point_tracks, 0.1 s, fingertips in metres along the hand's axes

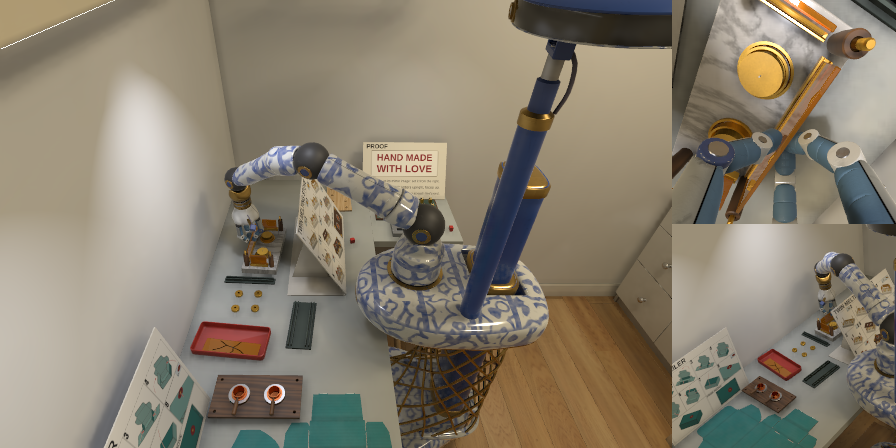R -302 49 1414, 4 76 65, -100 -1 7, 0, tips 0 -10 146, 5 5 146, -6 5 145. Base. Camera 993, 1 -78 -62
0: (243.5, 210.5, 1.336)
1: (252.7, 236.9, 1.413)
2: (247.1, 236.8, 1.415)
3 thumb: (0.000, -0.010, 0.146)
4 index: (0.005, 0.005, 0.146)
5 middle: (-0.006, 0.005, 0.145)
base: (0.000, 0.000, 0.000)

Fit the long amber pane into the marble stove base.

0: (244.0, 210.4, 1.341)
1: (253.7, 237.4, 1.416)
2: (246.3, 237.3, 1.418)
3 thumb: (0.000, 0.006, 0.137)
4 index: (-0.013, -0.007, 0.132)
5 middle: (0.012, -0.006, 0.132)
